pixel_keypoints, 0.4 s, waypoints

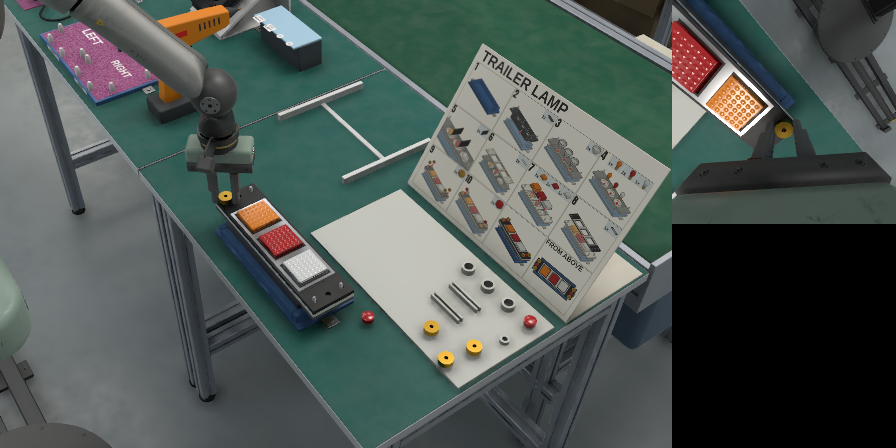R -197 -51 1486, -1 71 70, -100 -3 2, 25. Base. Camera 1089, 1 -71 -70

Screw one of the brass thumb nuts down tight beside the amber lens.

R383378501400458498379452503 B500500500
